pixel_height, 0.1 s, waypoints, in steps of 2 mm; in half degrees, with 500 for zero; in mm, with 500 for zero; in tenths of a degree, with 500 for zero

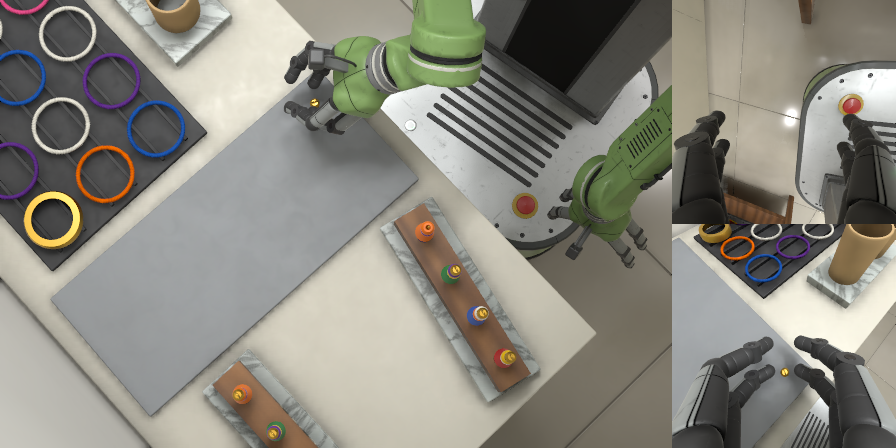R -45 1306 356, -64 77 1, 2 0 100, 22, tips 18 -19 146, 18 19 147, -18 20 147, -18 -19 146. L 427 1753 246, 18 98 -11, -79 20 57, 126, tips 18 74 147, 18 -74 147, -18 -74 147, -18 74 147. Base. Camera 2146, 0 99 14, 100 0 0

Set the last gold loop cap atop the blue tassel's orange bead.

R305098408500500500499t500500500i500500500m500500500r500500500 L595228196 B500500500
